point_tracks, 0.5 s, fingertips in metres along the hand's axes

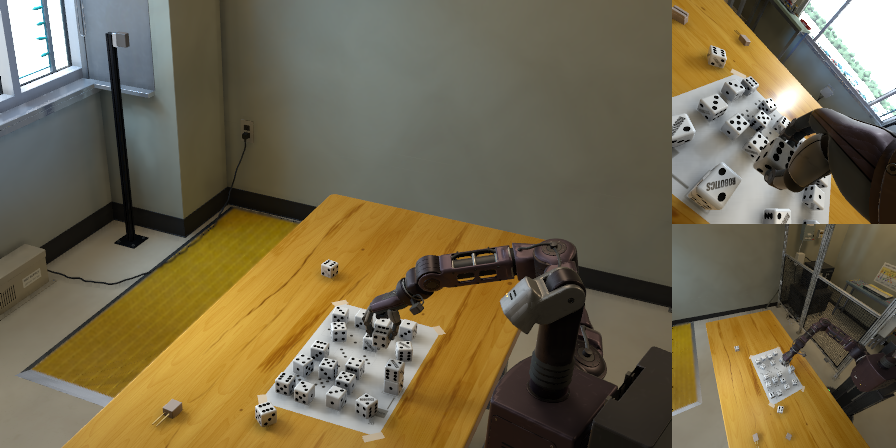R 104 249 1954, -3 88 48, -94 -19 28, 33, tips 13 16 104, 20 61 105, 5 61 105, -8 33 49, -18 33 44. Base. Camera 1261, 2 -88 -47
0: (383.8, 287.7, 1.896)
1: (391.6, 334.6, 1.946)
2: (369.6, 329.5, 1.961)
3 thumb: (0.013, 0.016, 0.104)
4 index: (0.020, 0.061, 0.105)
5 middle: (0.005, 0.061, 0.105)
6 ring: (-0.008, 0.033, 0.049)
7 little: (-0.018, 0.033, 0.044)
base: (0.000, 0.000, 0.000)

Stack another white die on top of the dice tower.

0: (398.1, 303.1, 1.865)
1: (402.6, 350.2, 1.915)
2: (386.6, 345.7, 1.928)
3 thumb: (0.014, 0.031, 0.101)
4 index: (0.019, 0.054, 0.104)
5 middle: (0.005, 0.055, 0.103)
6 ring: (-0.009, 0.035, 0.047)
7 little: (-0.018, 0.035, 0.042)
